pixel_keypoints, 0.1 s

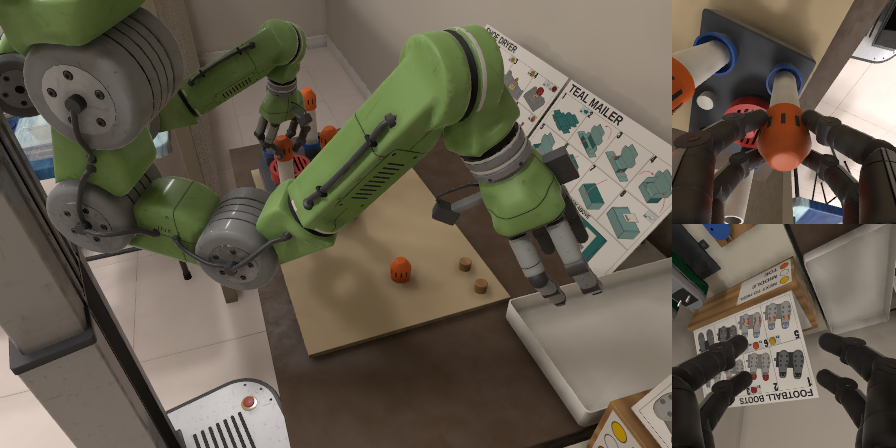R 250 42 549, 61 67 43, 18 -64 75, 60, tips 18 -38 147, 18 38 147, -18 38 147, -18 -38 147. L -119 -176 1146, -7 65 76, -78 44 -45, 27, tips 20 21 145, 18 -21 146, -18 -20 145, -18 21 145. Base. Camera 839, -6 -76 -65

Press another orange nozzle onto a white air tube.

R679439499735598496722517502t500500500i500500500m500500500r500500500 L446316500436389499456377502t499501500i500500500m500500499r500500500 B500500500
